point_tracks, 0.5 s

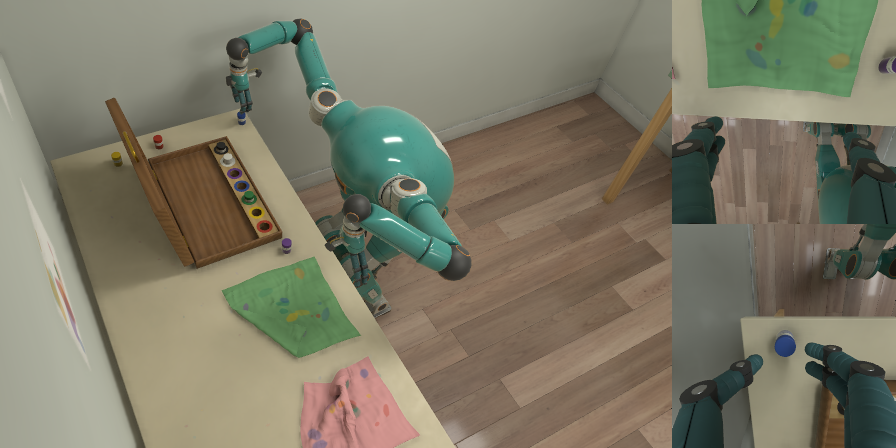R -342 -430 2193, -8 62 78, 51 70 -50, 46, tips 0 -32 146, 12 31 147, -12 31 147. L 35 106 1732, -8 62 78, -47 -71 52, 126, tips 0 75 145, 12 -74 147, -12 -74 147. Base. Camera 1554, 8 -62 -78
0: (238.0, 76.1, 2.099)
1: (235.7, 97.6, 2.210)
2: (243.6, 108.6, 2.177)
3: (0.000, -0.032, 0.146)
4: (0.012, 0.031, 0.147)
5: (-0.012, 0.031, 0.147)
10: (351.5, 234.7, 1.638)
11: (335.3, 241.7, 1.770)
12: (360.1, 280.1, 1.694)
13: (0.000, 0.075, 0.145)
14: (0.012, -0.074, 0.147)
15: (-0.012, -0.074, 0.147)
base: (0.000, 0.000, 0.000)

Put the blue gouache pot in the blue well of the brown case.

0: (238.4, 79.0, 2.108)
1: (236.5, 100.8, 2.217)
2: (243.6, 110.8, 2.187)
3: (0.000, -0.027, 0.145)
4: (0.012, 0.027, 0.146)
5: (-0.012, 0.028, 0.146)
